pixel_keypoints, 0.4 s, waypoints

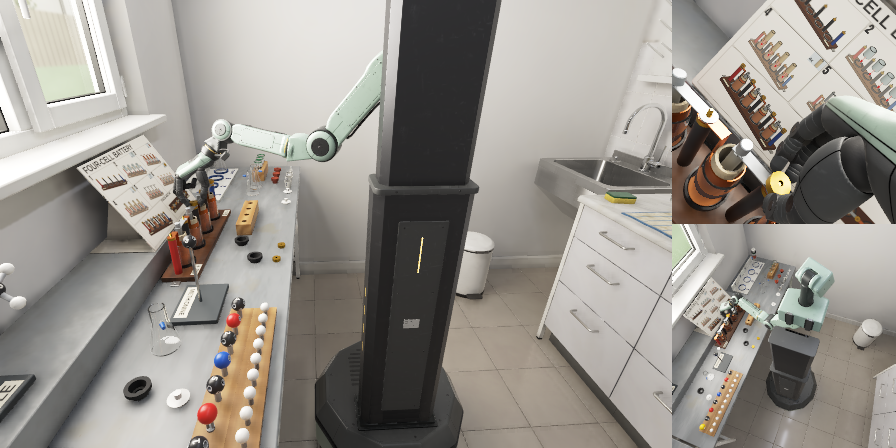R -492 -82 1225, -6 90 42, -94 9 -32, 23, tips 20 35 149, 30 77 150, 8 76 150, -13 49 79. Base. Camera 627, 1 -90 -44

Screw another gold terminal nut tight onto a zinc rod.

R354413498362464495354464503t501513496i499494498m499493497r500500498 B500500500
